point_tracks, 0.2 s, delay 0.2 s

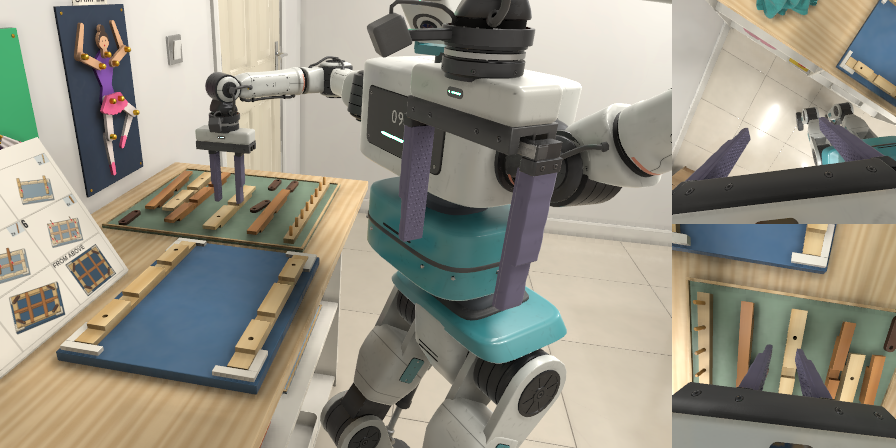R -258 -66 1261, -3 91 41, -98 -11 17, 43. L 110 30 485, -3 91 41, -46 -38 80, 128. Base. Camera 537, 3 -91 -41
0: (225.4, 147.2, 1.212)
1: (240.5, 196.8, 1.255)
2: (215.8, 194.3, 1.266)
10: (472.0, 128.5, 0.435)
11: (407.9, 225.2, 0.544)
12: (512.0, 294.8, 0.425)
base: (0.000, 0.000, 0.000)

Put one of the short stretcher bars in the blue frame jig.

0: (223.2, 151.1, 1.252)
1: (237.8, 198.9, 1.296)
2: (214.0, 196.3, 1.307)
10: (471.7, 128.7, 0.435)
11: (407.6, 225.3, 0.544)
12: (511.6, 295.0, 0.425)
